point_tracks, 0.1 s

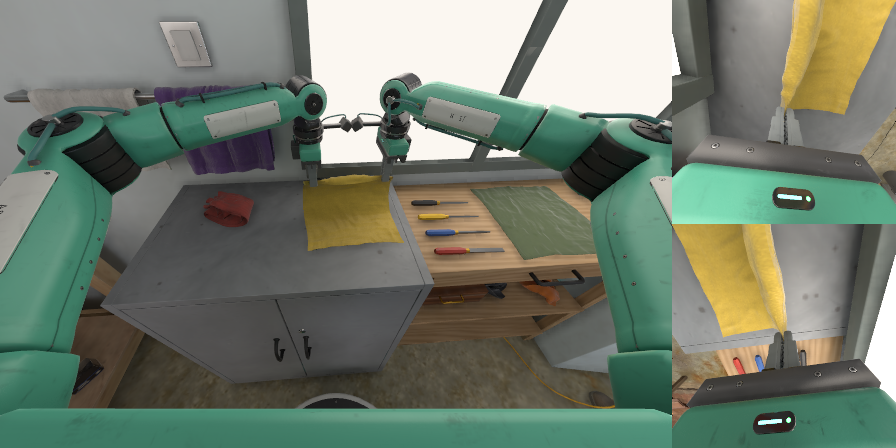R 139 -136 634, -1 69 72, -12 -72 69, 2. L -62 -118 617, 0 68 73, 11 72 -68, 2. Base. Head 0 45. Camera 1372, 0 -70 -71
0: (392.1, 133.5, 0.548)
1: (385.1, 177.3, 0.627)
2: (382.9, 172.8, 0.642)
10: (308.3, 138.1, 0.529)
11: (312.5, 182.4, 0.609)
12: (312.1, 177.6, 0.624)
base: (0.000, 0.000, 0.000)
head: (0.000, 0.785)

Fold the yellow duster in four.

0: (388.2, 138.7, 0.580)
1: (381.9, 179.5, 0.660)
2: (380.1, 175.6, 0.673)
10: (309.2, 143.2, 0.561)
11: (313.0, 184.4, 0.642)
12: (312.7, 180.2, 0.656)
